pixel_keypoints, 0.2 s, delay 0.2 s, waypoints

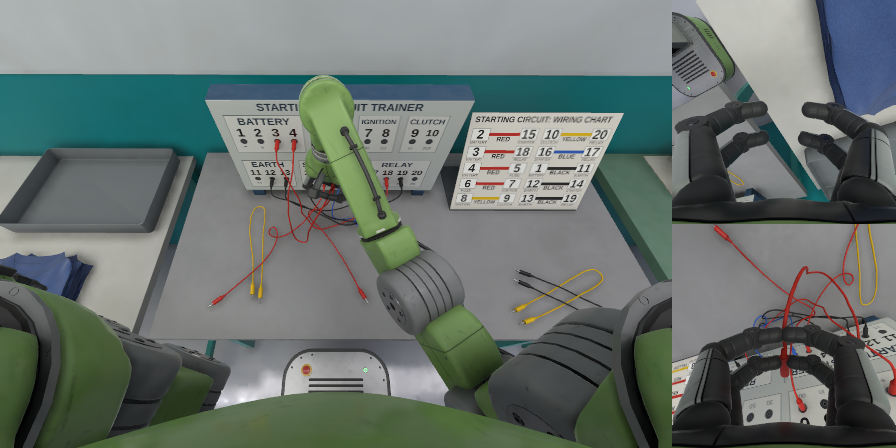R -12 -73 643, 2 41 91, -95 -28 14, 0, tips 18 -7 129, 18 5 128, -18 10 131, -18 -10 131. L -642 173 609, 4 44 90, -89 -39 23, 33, tips 19 25 131, 18 -24 131, -18 -24 131, -18 24 131. Base. Head 0 60. Camera 1592, 0 -50 -87

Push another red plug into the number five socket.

R482377542489428536481427532t500515489i500477482m500472478r500529478 L150596501205608499218622502i500500500m500500500r500500500 B500500500 E503498
